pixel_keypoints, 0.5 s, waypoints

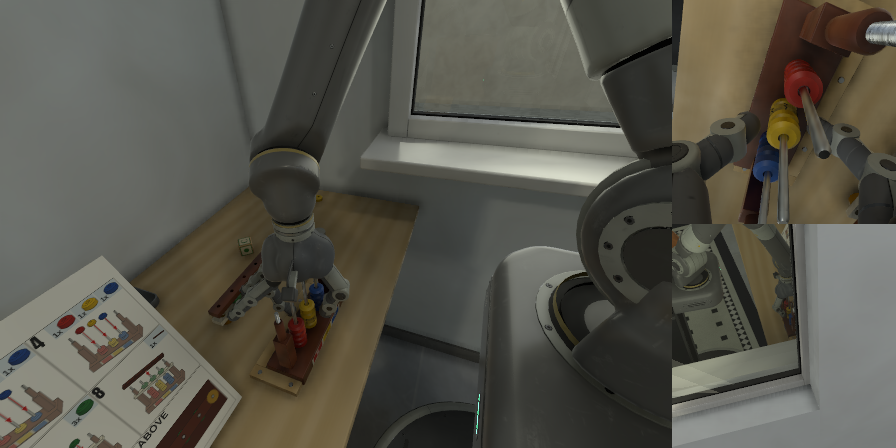R -53 151 547, 5 81 59, -100 -1 9, 42, tips 0 -34 176, 30 124 157, 0 32 178, -30 122 159. Base. Camera 511, -5 -81 -59

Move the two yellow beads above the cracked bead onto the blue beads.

R463549499480623502461621498t500513500i500500500m500488500r500503497 B500500500
